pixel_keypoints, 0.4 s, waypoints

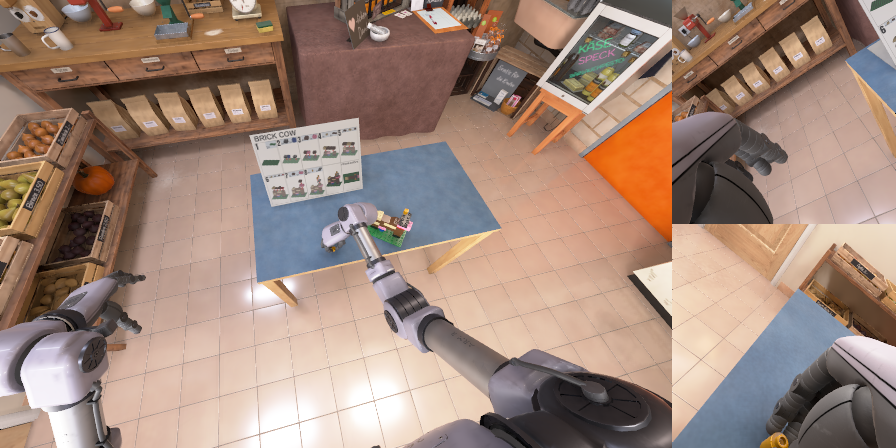R -10 95 878, -1 47 88, -97 21 -12, 10, tips 15 32 125, 21 57 126, 5 56 126, -11 40 66, -27 37 59. L -457 180 510, 0 47 88, 39 81 -43, 96, tips 15 12 123, 26 -105 124, 5 -106 125, -16 -106 122, -40 -102 103. Base. Head -23 62. Camera 842, 0 -47 -88

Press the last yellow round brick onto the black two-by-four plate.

R496514491499532491495534493t502526490i499488494m500487493r500500495l500500497 E501500
